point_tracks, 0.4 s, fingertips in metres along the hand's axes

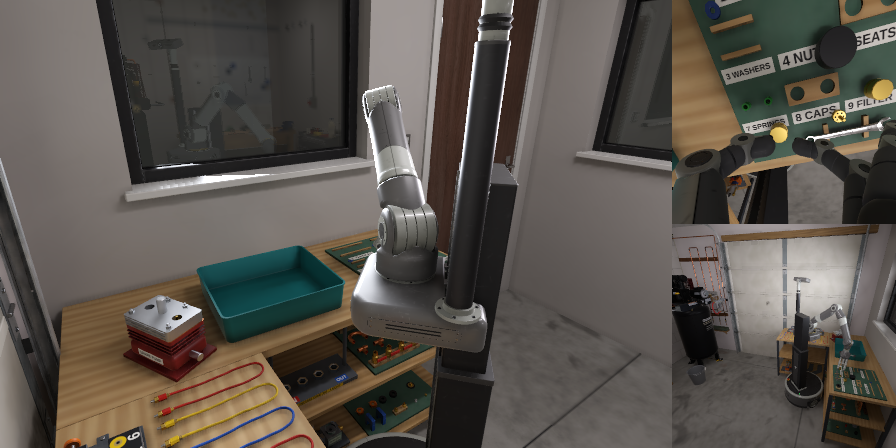R 225 121 1512, 0 94 34, 96 -9 26, 19, tips 0 -23 158, 30 125 157, 0 20 160, -30 125 157. Base. Camera 753, 0 -94 -35
0: (393.9, 225.2, 1.471)
1: (387.6, 254.4, 1.507)
2: (396.8, 253.2, 1.517)
3 thumb: (0.000, -0.023, 0.158)
4 index: (0.030, 0.125, 0.157)
5 middle: (0.000, 0.020, 0.160)
6 ring: (-0.030, 0.125, 0.157)
base: (0.000, 0.000, 0.000)

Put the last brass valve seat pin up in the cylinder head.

0: (413.9, 225.8, 1.503)
1: (407.1, 254.1, 1.541)
2: (416.4, 253.2, 1.550)
4 index: (0.030, 0.124, 0.157)
6 ring: (-0.030, 0.124, 0.157)
